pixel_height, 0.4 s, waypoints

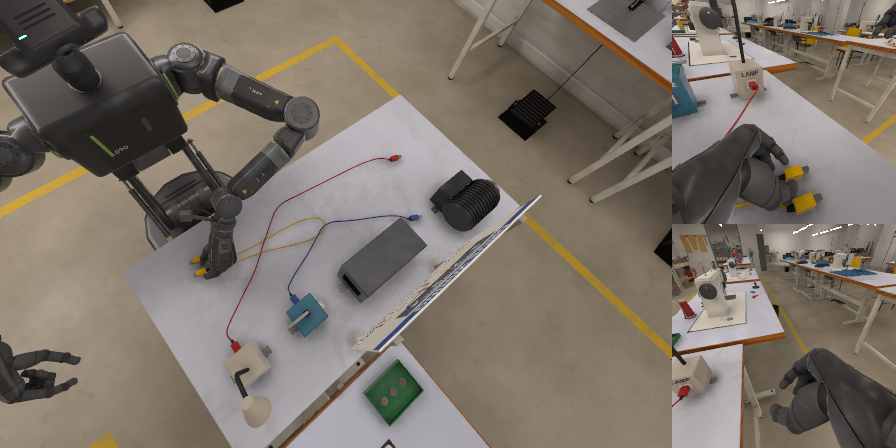R -479 735 -54, 61 79 8, 14 -1 -99, 12, tips 15 28 125, 15 66 126, 7 44 74, -10 40 66, -22 39 60. L -302 901 200, -57 79 -24, -42 -3 91, 12, tips 15 -28 124, 15 -66 126, 7 -44 74, -10 -40 66, -21 -39 60. Base. Camera 928, 8 93 36, 100 -9 0

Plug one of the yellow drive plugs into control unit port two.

R069371193500500500501t500500500i500500500m500500499r500500500l500500500 L202270019500500500499t500501500i500500500m500500500r500500500l499500499 B500500500
